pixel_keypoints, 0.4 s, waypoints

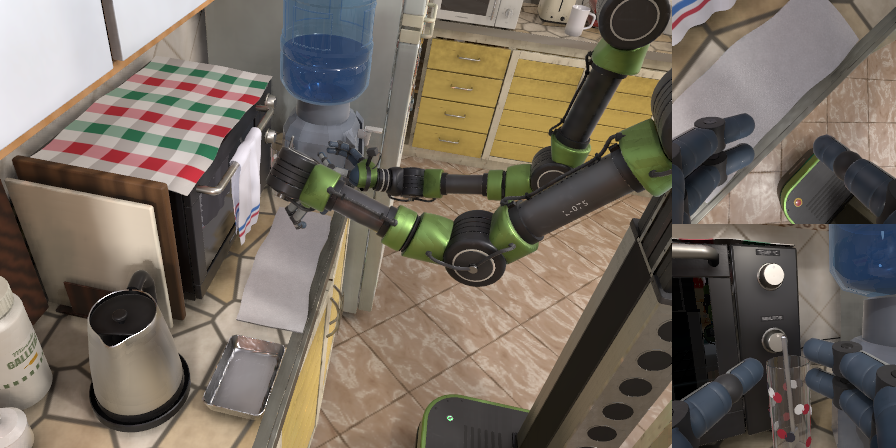R -20 -189 1414, -81 -53 24, 54 -53 66, 28, tips 0 -23 145, 12 22 147, -12 22 147. L -52 -21 1168, -16 43 89, 86 -38 33, 40, tips 0 29 145, 12 -28 146, -12 -28 147. Camera 939, 8 -78 -63

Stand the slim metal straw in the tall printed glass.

done
